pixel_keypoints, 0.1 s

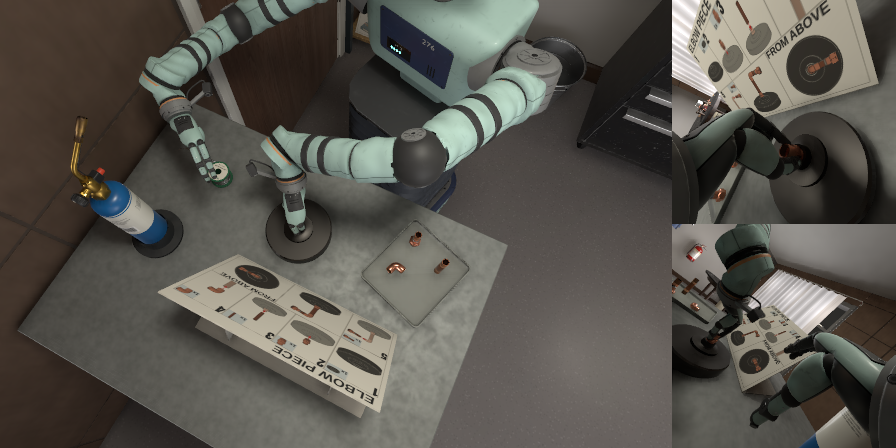R -276 -127 906, 25 75 61, 33 53 -79, 81, tips 13 -10 103, 18 89 104, 3 90 105. L -91 -1 965, 1 32 95, -24 -92 31, 8, tips 13 -25 104, 13 -54 105, 6 -36 54. Base. Camera 979, -1 -32 -95

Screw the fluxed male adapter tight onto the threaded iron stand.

R347337500371398500375427500t500500500i500500500m500500500 L454470501461492500459504502t501486496i502516494m500500499 B500500500
